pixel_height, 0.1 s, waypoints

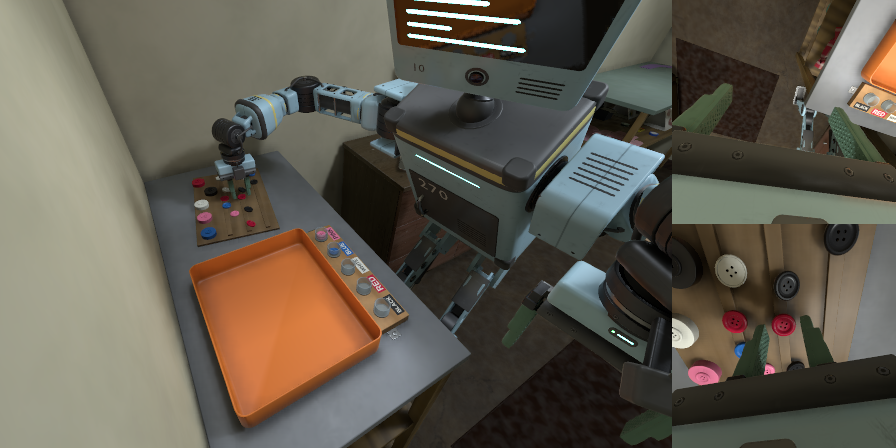R -297 595 845, -1 100 0, 87 0 49, 37. L 253 329 144, 0 100 -1, -62 1 78, 110. Base. Camera 628, 2 65 76, 100 -3 0

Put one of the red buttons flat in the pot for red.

R240193028500500500500 L567376299501500500500 B500500500
